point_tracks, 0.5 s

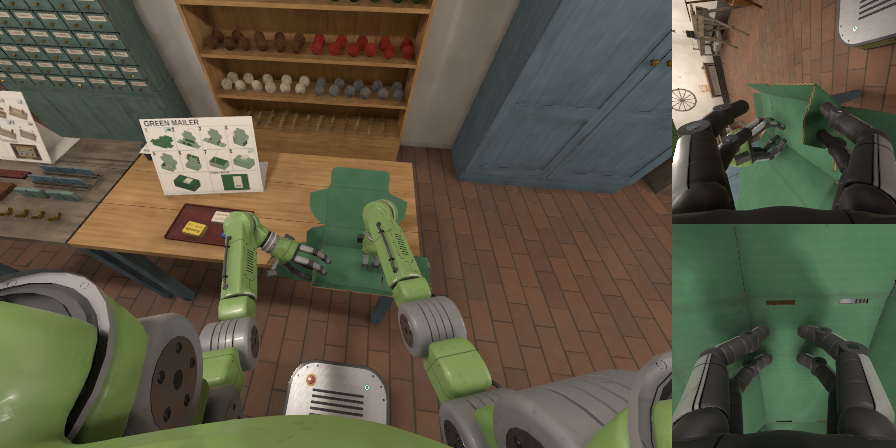R 119 118 882, 0 57 82, -12 82 -56, 31, tips 19 -23 147, 18 23 147, -18 23 146, -18 -23 147. L -60 139 762, 78 53 34, -55 33 77, 79, tips 18 48 147, 18 -47 147, -18 -47 147, -18 49 146. Base. Camera 811, 0 -57 -82
0: (372.9, 238.7, 0.783)
1: (368.9, 249.8, 0.896)
2: (368.2, 262.5, 0.868)
3: (0.019, -0.023, 0.147)
4: (0.018, 0.023, 0.147)
5: (-0.018, 0.023, 0.146)
6: (-0.018, -0.023, 0.147)
10: (282.3, 249.0, 0.722)
11: (307.9, 271.1, 0.800)
12: (323.8, 265.2, 0.724)
13: (0.018, 0.048, 0.147)
14: (0.018, -0.047, 0.147)
15: (-0.018, -0.047, 0.147)
16: (-0.018, 0.049, 0.146)
base: (0.000, 0.000, 0.000)

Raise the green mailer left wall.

0: (372.9, 240.0, 0.787)
1: (368.9, 251.0, 0.900)
2: (368.2, 263.5, 0.872)
3: (0.018, -0.023, 0.147)
4: (0.018, 0.022, 0.148)
6: (-0.018, -0.026, 0.147)
10: (247.0, 252.0, 0.737)
11: (278.9, 268.6, 0.815)
12: (289.2, 260.6, 0.756)
13: (0.018, 0.039, 0.147)
14: (0.018, -0.039, 0.147)
15: (-0.018, -0.039, 0.147)
16: (-0.018, 0.048, 0.147)
